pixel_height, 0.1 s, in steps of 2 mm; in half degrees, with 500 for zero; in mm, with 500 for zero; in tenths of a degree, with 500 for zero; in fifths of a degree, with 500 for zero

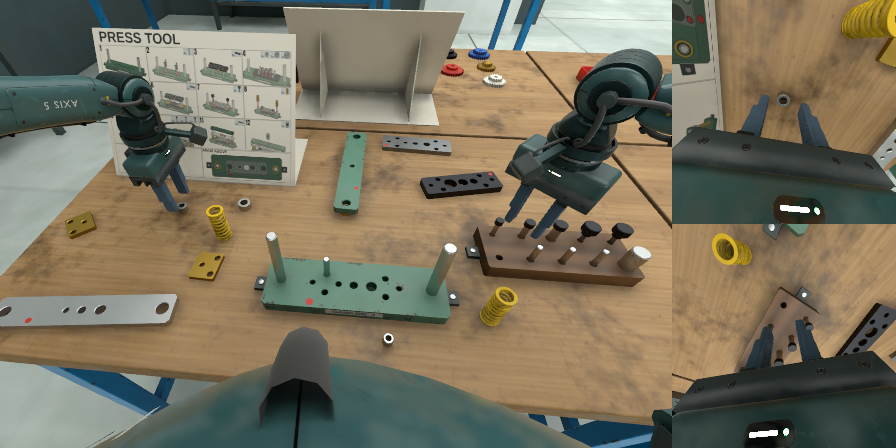R 292 356 326, 0 100 0, -64 0 77, 32. L -319 430 462, 0 100 0, -9 0 -100, 42. Base. Head -5 48. Camera 1322, 0 74 67, 100 0 0

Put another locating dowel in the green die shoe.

R549225481500500499500 B500500500
